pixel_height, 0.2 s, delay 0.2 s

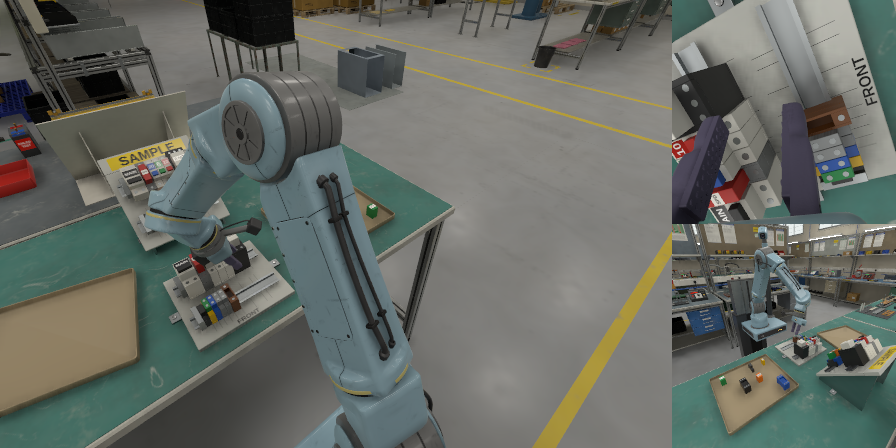R -219 531 479, 29 93 24, 45 9 -89, 37. Base. Camera 654, 0 66 75, 100 0 0

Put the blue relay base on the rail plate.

R244241128502531514500 B500500500
